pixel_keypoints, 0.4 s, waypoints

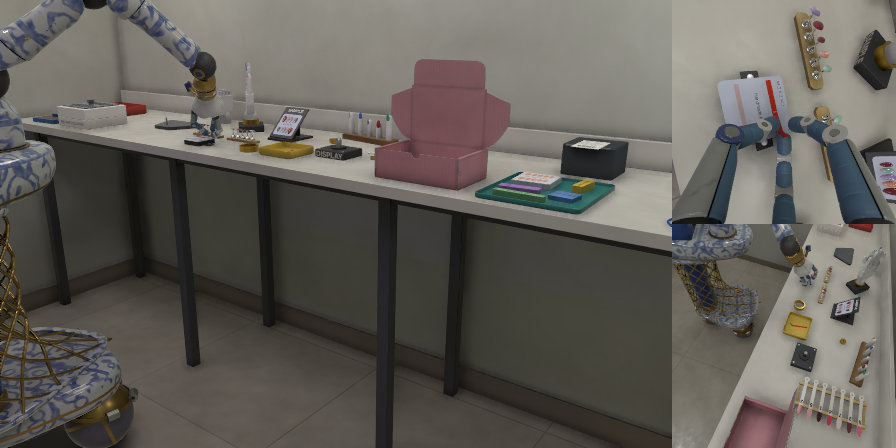R -379 -281 1932, -7 58 81, 97 -15 19, 13, tips 0 -14 147, 12 7 147, -12 7 147. Base. Camera 1153, -1 -95 -30

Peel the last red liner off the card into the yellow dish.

R370315500370360501378358500t500500500i500500500m500500500
